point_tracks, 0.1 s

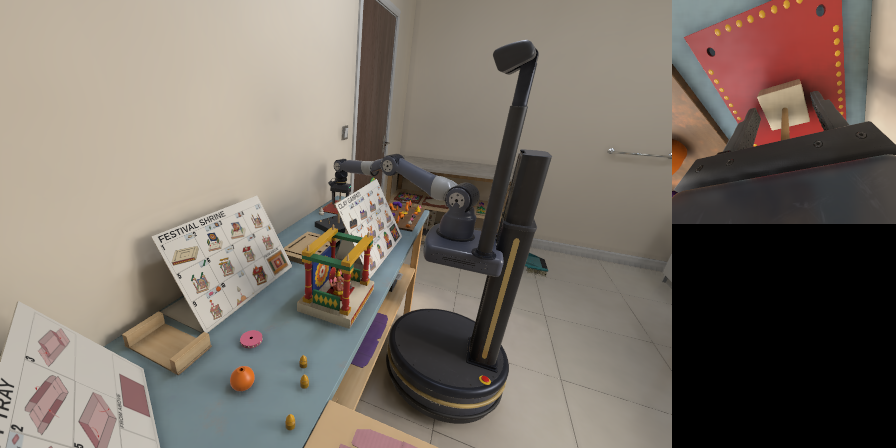R 24 -121 1835, -3 92 39, -91 -18 37, 72. Base. Camera 632, 3 -92 -39
0: (339.8, 182.5, 1.789)
1: (346.4, 203.7, 1.818)
2: (332.0, 201.2, 1.852)
base: (0.000, 0.000, 0.000)

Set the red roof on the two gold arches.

0: (339.7, 183.0, 1.790)
1: (346.2, 204.2, 1.819)
2: (331.9, 201.6, 1.854)
